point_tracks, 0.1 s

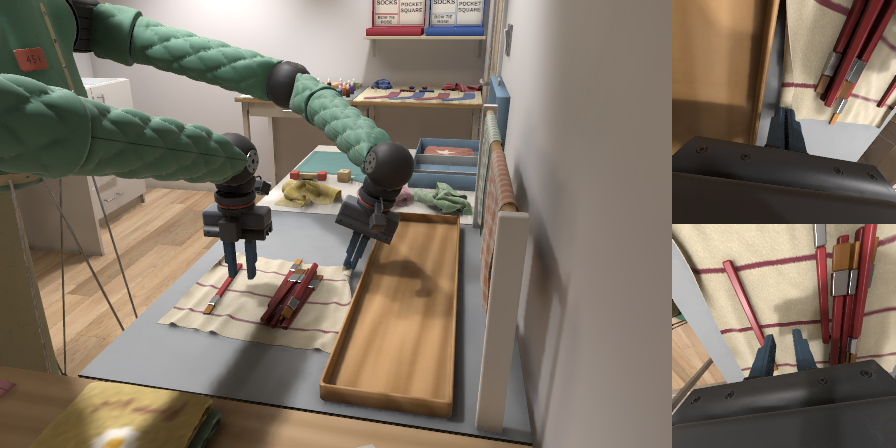R -170 85 976, 2 92 38, 98 6 -19, 25. L 30 73 1057, -32 85 42, -92 -38 7, 2. Base. Camera 494, -1 -93 -38
0: (235.4, 207.8, 0.930)
1: (229.6, 268.8, 0.980)
2: (252.9, 270.7, 0.971)
10: (371.5, 207.2, 1.007)
11: (345.0, 257.8, 1.058)
12: (355.6, 262.2, 1.056)
base: (0.000, 0.000, 0.000)

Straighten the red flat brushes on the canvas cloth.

0: (222.9, 207.4, 0.942)
1: (217.7, 267.8, 0.992)
2: (240.9, 269.3, 0.985)
10: (371.6, 207.1, 1.006)
11: (344.5, 257.4, 1.057)
12: (356.5, 262.4, 1.056)
